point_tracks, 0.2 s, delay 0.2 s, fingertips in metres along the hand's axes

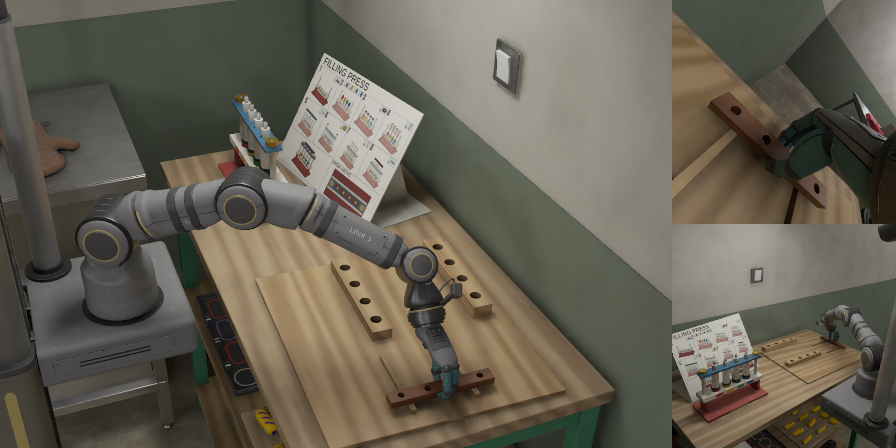R 184 281 1510, 0 84 54, 32 51 -80, 21, tips 13 21 104, 17 54 106, 4 55 105. Base. Camera 1085, 0 -84 -54
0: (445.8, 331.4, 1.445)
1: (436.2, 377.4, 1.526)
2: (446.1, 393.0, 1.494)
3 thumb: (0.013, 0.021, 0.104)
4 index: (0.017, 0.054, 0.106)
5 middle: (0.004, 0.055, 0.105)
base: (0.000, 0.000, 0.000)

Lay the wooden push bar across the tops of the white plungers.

0: (440.6, 309.5, 1.446)
1: (432.6, 359.4, 1.521)
2: (439.5, 368.8, 1.500)
3 thumb: (0.015, 0.041, 0.098)
4 index: (0.017, 0.039, 0.101)
5 middle: (0.004, 0.049, 0.102)
